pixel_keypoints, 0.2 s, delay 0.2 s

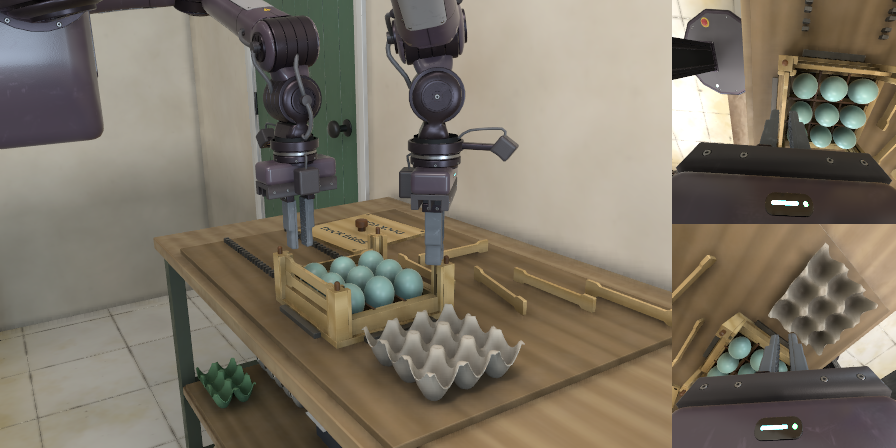R 131 39 829, 3 96 28, -27 28 -92, 12. L -55 22 939, 3 96 28, 87 -17 46, 13. Base. Camera 416, -3 -96 -28

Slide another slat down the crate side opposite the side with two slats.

R597408501 L458404501472517501452523501 B501492543
